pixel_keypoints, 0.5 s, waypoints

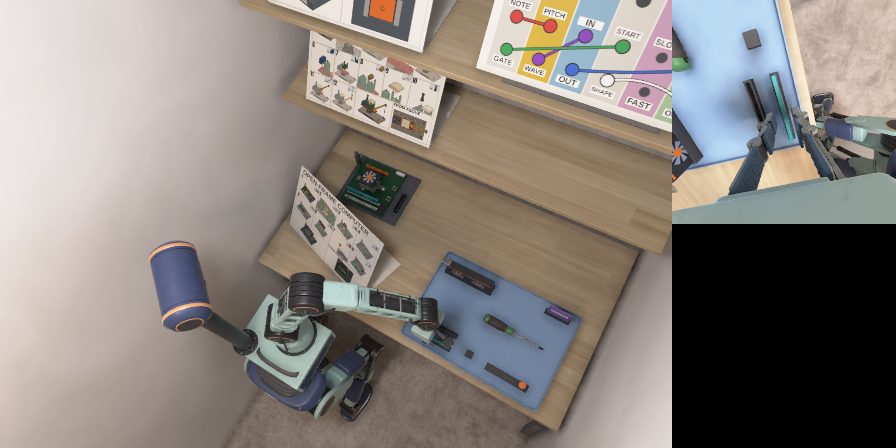R 302 355 1706, 20 41 89, -54 81 -25, 28. Base. Camera 1800, -19 -41 -89

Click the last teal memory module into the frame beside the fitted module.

R592652512596657511589673512 B500500500
